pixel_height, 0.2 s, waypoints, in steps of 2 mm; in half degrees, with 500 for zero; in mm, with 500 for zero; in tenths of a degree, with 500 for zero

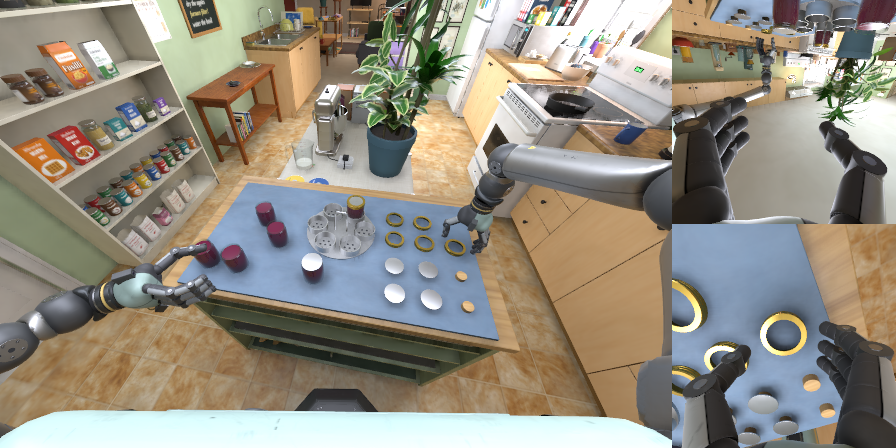R 419 598 467, 1 100 -1, 84 -1 -54, 79, tips 0 -49 145, 23 48 147, 0 48 147, -23 47 147. L -296 428 260, 90 2 43, -43 -1 90, 84, tips 0 51 145, 23 -50 147, 0 -50 147, -23 -50 147. Base. Camera 1543, 0 74 67, 100 0 0

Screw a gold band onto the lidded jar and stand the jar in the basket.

R458240469500500500501t500501500i500500500m500500500r500500500 L200265558500500500501t500501500i500499500m500499500r500499500 B500500500
